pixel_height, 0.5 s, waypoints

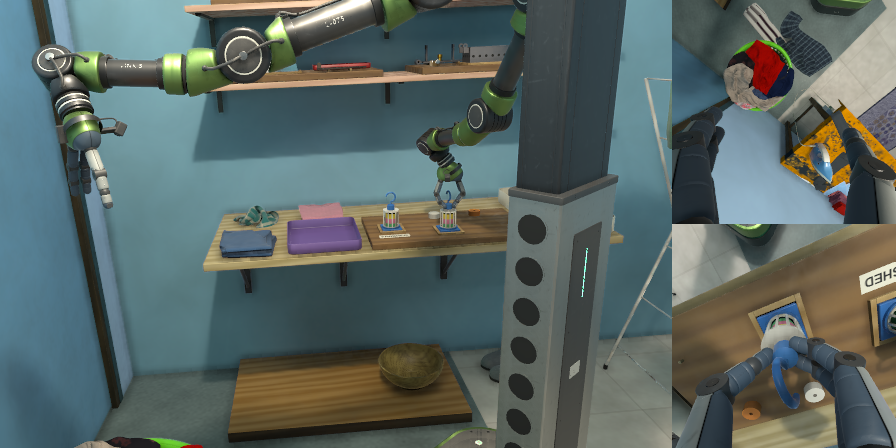R 380 551 1902, -1 100 1, -98 -2 20, 17, tips 0 -18 145, 12 14 146, -12 18 146. L -471 243 1011, 0 100 0, 66 0 -75, 126, tips 0 75 145, 12 -74 147, -12 -74 147. Base. Camera 676, -1 30 95, 100 4 0

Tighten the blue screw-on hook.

R448203126498648499486t500509497i500493498m500492497 L092193433500500500500 B500500500
